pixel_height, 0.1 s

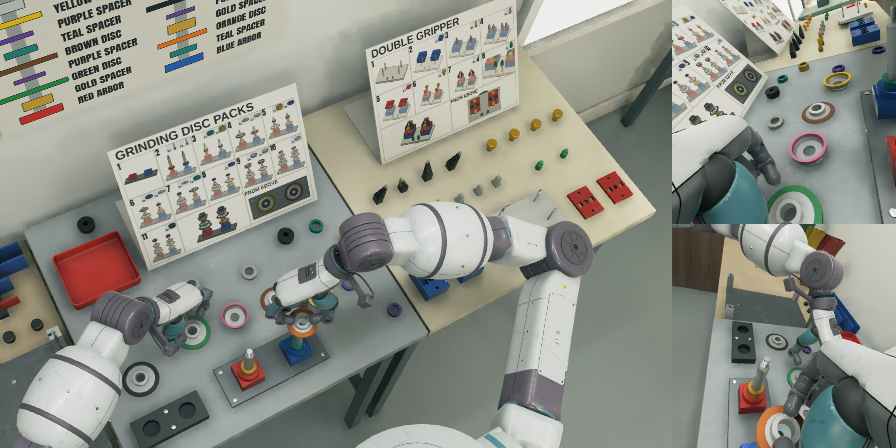R 101 1500 607, 10 98 -18, -100 10 -1, 13, tips 25 34 134, 27 79 136, 8 56 78. L -119 1645 641, 15 98 -9, -49 0 -87, 26, tips 24 -26 134, 25 -90 135, 9 -54 93. Base. Camera 1676, 10 87 48, 99 -11 0

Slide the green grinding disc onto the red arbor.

R299321170500500504487t501513495i502486493m500500500 L190330013500500500501t500500500i500499499m500500500 B500500500
